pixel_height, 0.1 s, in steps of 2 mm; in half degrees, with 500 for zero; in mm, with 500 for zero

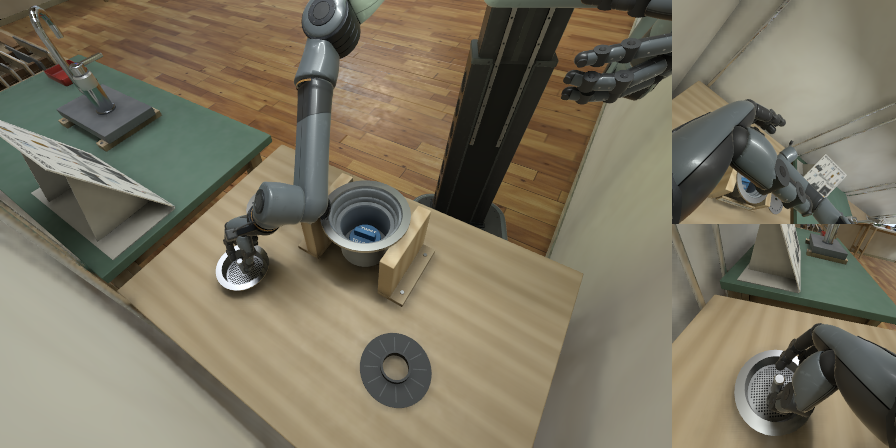R -257 624 388, -22 91 -34, -66 12 74, 21, tips 17 18 124, 25 66 125, 6 44 75, -13 40 66. L 280 193 410, -92 8 38, 35 -26 90, 96, tips 17 13 122, 29 -106 124, 6 -107 125, -18 -107 121. Camera 1434, -6 80 60, 100 7 0

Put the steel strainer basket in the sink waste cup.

R240258404500500500488t500511500i500494500m500500500r500500500 L589030621
